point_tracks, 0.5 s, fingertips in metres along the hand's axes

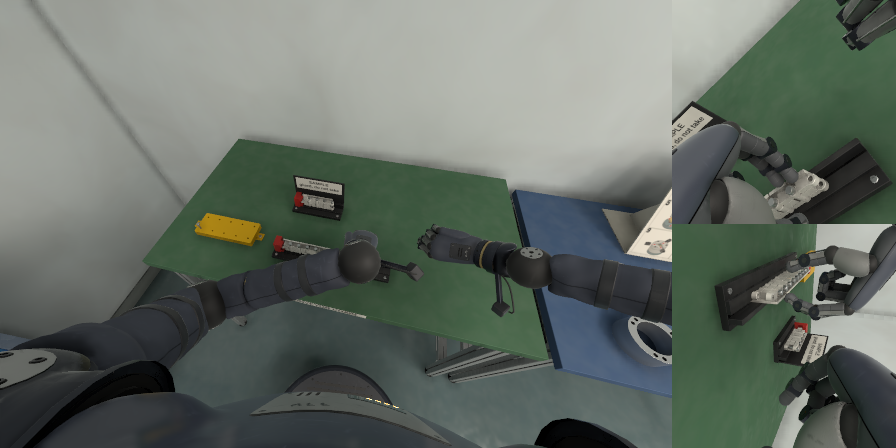R 250 43 638, 3 -24 97, -100 -3 2, 25, tips 15 19 124, 15 74 125, 7 44 74, -10 40 66, -22 39 59. L 71 95 638, -4 57 82, -23 79 -56, 29, tips 15 -26 125, 24 -68 126, 6 -74 128, -10 -40 66, -21 -39 59. Base. Head 7 54. Camera 650, 0 -59 -81
0: (451.7, 256.8, 0.522)
1: (440.7, 240.0, 0.638)
2: (423.1, 239.4, 0.639)
3 thumb: (0.015, 0.019, 0.124)
4 index: (0.015, 0.074, 0.125)
5 middle: (0.007, 0.044, 0.074)
6 ring: (-0.010, 0.040, 0.066)
7 little: (-0.022, 0.039, 0.059)
10: (369.5, 235.4, 0.540)
11: (360.6, 268.4, 0.624)
12: (363.9, 251.6, 0.652)
13 thumb: (0.015, -0.026, 0.125)
14 index: (0.024, -0.068, 0.126)
15 middle: (0.006, -0.074, 0.128)
16 ring: (-0.010, -0.040, 0.066)
17 little: (-0.021, -0.039, 0.059)
base: (0.000, 0.000, 0.000)
head: (0.116, 0.936)

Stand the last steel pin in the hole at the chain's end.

0: (451.8, 256.9, 0.521)
1: (440.8, 240.0, 0.637)
2: (423.2, 239.4, 0.638)
4 index: (0.015, 0.075, 0.126)
5 middle: (0.007, 0.044, 0.073)
6 ring: (-0.010, 0.040, 0.065)
7 little: (-0.021, 0.039, 0.059)
10: (334.0, 222.8, 0.540)
11: (330.0, 257.1, 0.626)
12: (334.4, 241.7, 0.652)
13 thumb: (0.015, -0.025, 0.125)
15 middle: (0.006, -0.068, 0.125)
16 ring: (-0.010, -0.040, 0.065)
